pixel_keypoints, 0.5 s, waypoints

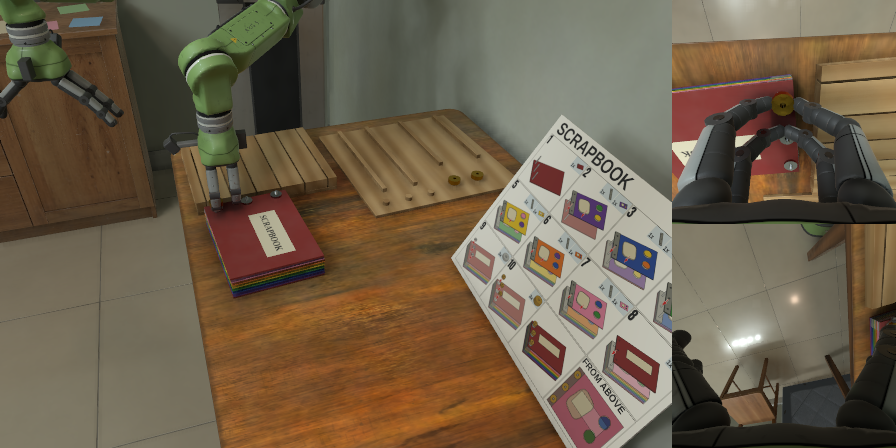R -491 -175 1011, 0 81 59, 100 -2 3, 126, tips 18 -100 127, 18 103 129, -18 101 129, -18 -103 128. L -206 -48 1068, 0 80 60, -24 -58 78, 19, tips 18 16 146, 18 -19 146, -18 -5 144, -18 7 144. Base. Camera 654, 0 -81 -59

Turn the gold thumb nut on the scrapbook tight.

R202252500t500499499i500500500m500501500r500500500 L382378502390458496390468507t500482492i500527488m500521488r500479488 B500500500
